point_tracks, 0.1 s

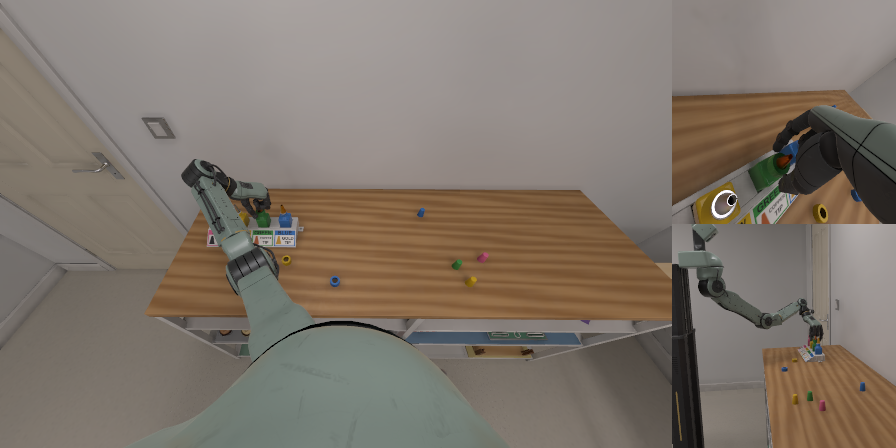R -296 -57 872, 0 63 77, 86 -39 32, 17, tips 2 31 149, 36 79 150, 8 54 84, -14 49 75. Base. Head 5 50. Camera 758, 0 -64 -77
0: (249.8, 184.8, 0.779)
1: (254.3, 210.2, 0.866)
2: (263.4, 206.7, 0.878)
3: (0.002, 0.031, 0.149)
4: (0.036, 0.079, 0.150)
5: (0.008, 0.054, 0.084)
6: (-0.014, 0.049, 0.075)
base: (0.000, 0.000, 0.000)
head: (0.080, 0.879)

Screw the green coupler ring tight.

0: (249.8, 184.8, 0.779)
1: (255.9, 209.6, 0.868)
2: (261.8, 207.3, 0.876)
3: (0.000, 0.041, 0.149)
4: (0.039, 0.070, 0.150)
5: (0.008, 0.054, 0.083)
6: (-0.014, 0.049, 0.074)
head: (0.082, 0.880)
